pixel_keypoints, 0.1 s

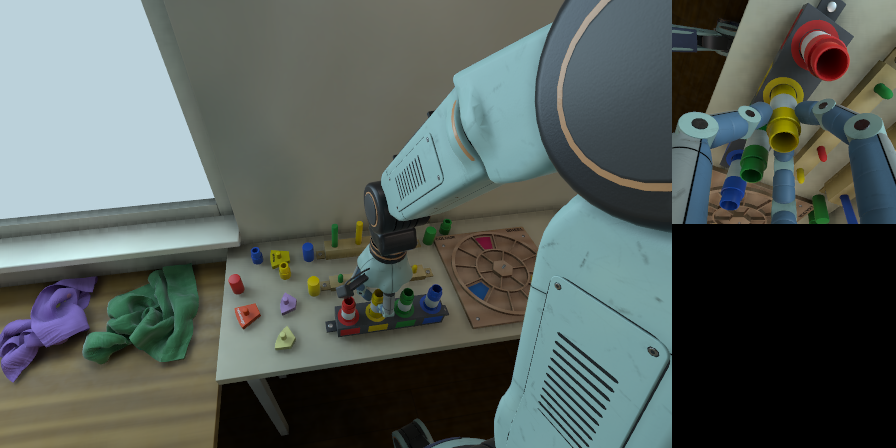R 83 143 636, 0 68 73, -15 -73 67, 21, tips 0 -19 146, 17 9 147, -16 9 146. Base. Camera 661, 0 -67 -74

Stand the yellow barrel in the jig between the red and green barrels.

R548557507543620514540602498t500508496i489493494m511495495 B500500500
